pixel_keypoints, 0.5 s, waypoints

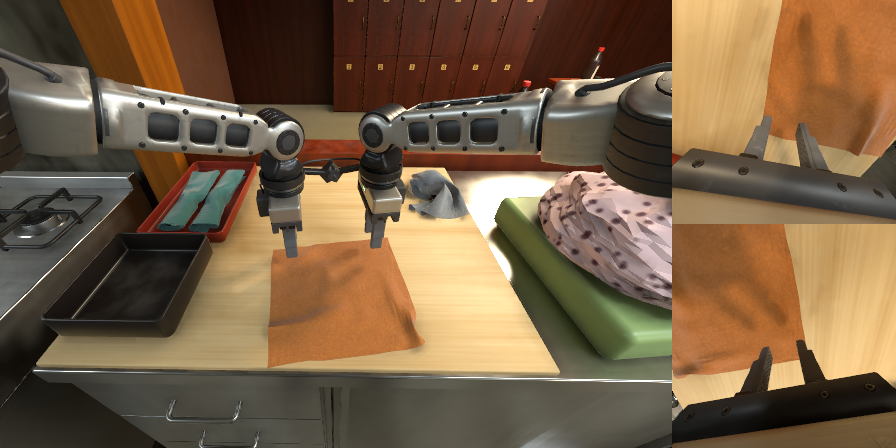R 72 20 551, 0 77 64, -15 -63 76, 35. L -84 35 531, 0 77 64, 15 63 -76, 35. Base. Head 0 40. Camera 415, 0 -77 -64

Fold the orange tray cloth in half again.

R540455557537542552530515548 L450466560456556554455526550 B500500500
